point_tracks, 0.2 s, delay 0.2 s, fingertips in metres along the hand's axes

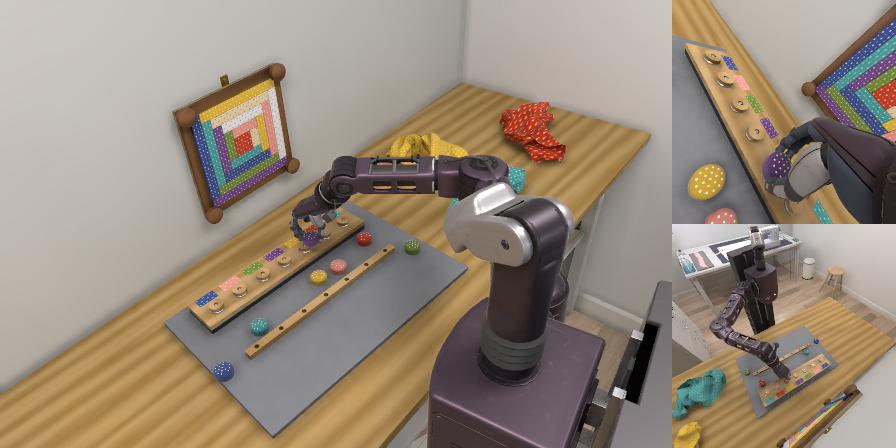R -58 28 1232, 8 77 64, -91 -20 36, 30, tips 13 17 104, 20 59 105, 5 60 105, -9 34 48, -18 34 43. Base. Camera 881, -9 -77 -63
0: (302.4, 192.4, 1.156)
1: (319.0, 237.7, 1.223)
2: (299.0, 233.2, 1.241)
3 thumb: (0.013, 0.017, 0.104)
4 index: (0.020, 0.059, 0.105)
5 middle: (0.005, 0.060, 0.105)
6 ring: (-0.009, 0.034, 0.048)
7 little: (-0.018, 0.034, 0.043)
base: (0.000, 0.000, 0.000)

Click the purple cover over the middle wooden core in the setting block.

0: (272.7, 203.5, 1.145)
1: (288.0, 247.8, 1.215)
2: (274.0, 244.4, 1.228)
3 thumb: (0.014, 0.041, 0.097)
4 index: (0.018, 0.047, 0.102)
5 middle: (0.004, 0.048, 0.101)
6 ring: (-0.008, 0.035, 0.047)
